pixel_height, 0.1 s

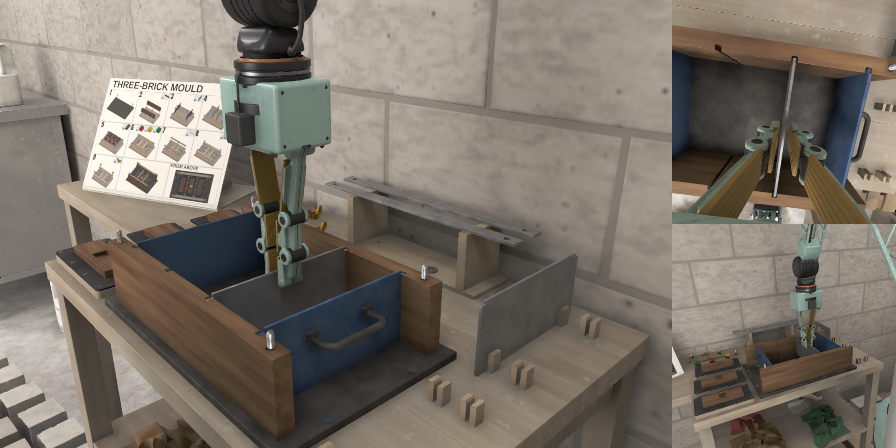R -74 324 712, 0 100 0, 66 0 -75, 16. Base. Camera 448, -1 35 94, 100 2 0

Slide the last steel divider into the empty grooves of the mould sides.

R293231169 B500500500
